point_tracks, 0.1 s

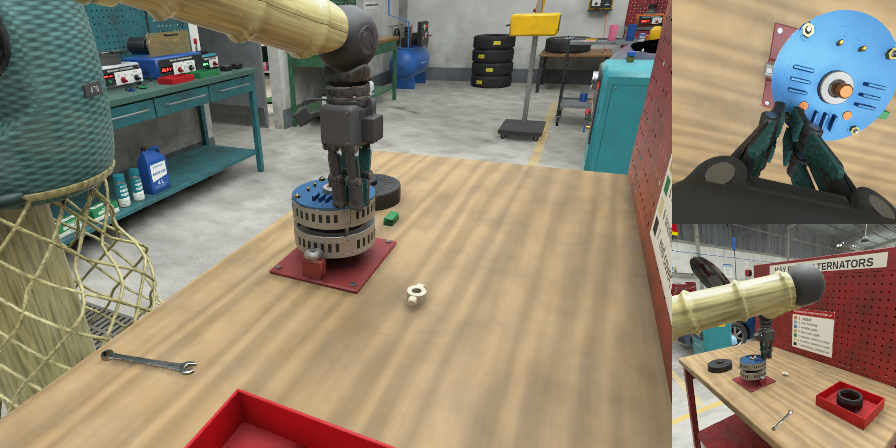R 24 -45 741, 4 90 43, 50 -39 77, 10. Camera 424, -4 -90 -42
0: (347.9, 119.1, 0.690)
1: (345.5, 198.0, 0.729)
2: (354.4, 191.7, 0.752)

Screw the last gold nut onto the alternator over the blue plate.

0: (345.3, 119.9, 0.687)
1: (341.2, 198.1, 0.731)
2: (354.6, 194.0, 0.744)
